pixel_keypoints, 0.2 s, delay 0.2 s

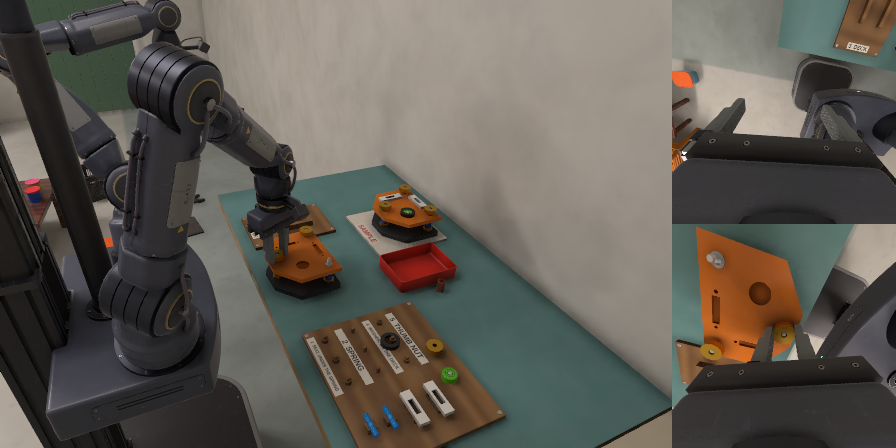R -130 64 994, -2 84 54, -66 40 -64, 29. L -405 -297 1164, -2 84 54, 49 48 -73, 110. Base. Camera 663, 2 -84 -54

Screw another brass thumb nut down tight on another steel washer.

R438471499451532504429550495 L335255500 B500500500
